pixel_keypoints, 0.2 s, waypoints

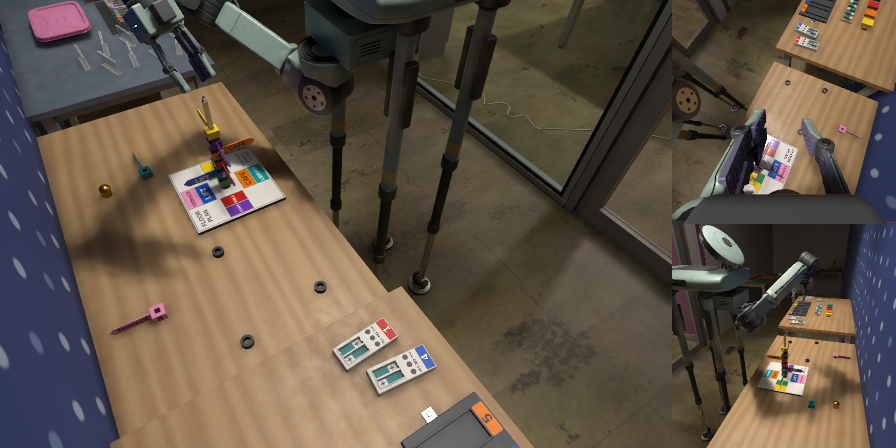R -279 -286 889, 47 78 41, -57 63 -53, 45. Base. Camera 944, 0 -65 -76

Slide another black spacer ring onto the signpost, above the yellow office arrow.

R316205444370284452347309448 B500500500
